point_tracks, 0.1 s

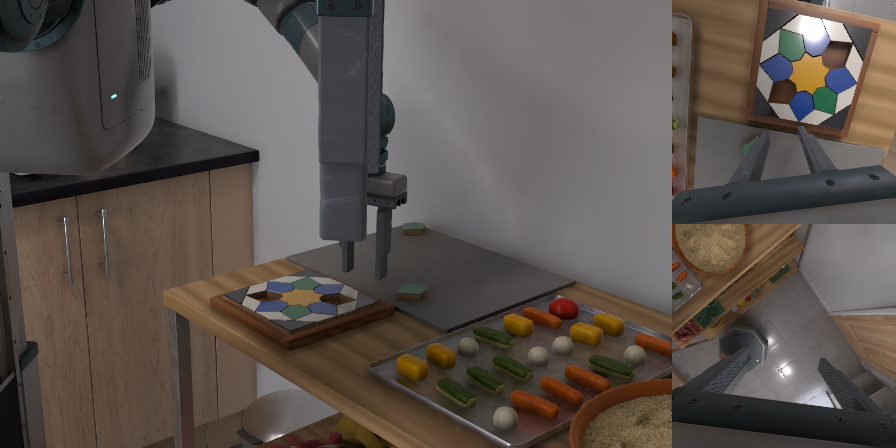R 11 -25 570, -1 95 32, -10 31 -94, 128. L 48 73 1588, -1 95 31, -85 -17 49, 53. Base. Camera 1487, 1 -95 -32
0: (355.6, -23.9, 0.532)
1: (361.0, 151.4, 0.640)
2: (341.5, 219.1, 0.500)
10: (364.9, 198.0, 1.550)
11: (344.9, 262.3, 1.606)
12: (382.5, 270.6, 1.570)
base: (0.000, 0.000, 0.000)

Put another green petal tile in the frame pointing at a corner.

0: (358.2, -23.2, 0.532)
1: (363.0, 151.9, 0.640)
2: (344.0, 219.9, 0.500)
10: (407.1, 203.0, 1.551)
11: (386.2, 266.6, 1.608)
12: (424.0, 275.6, 1.570)
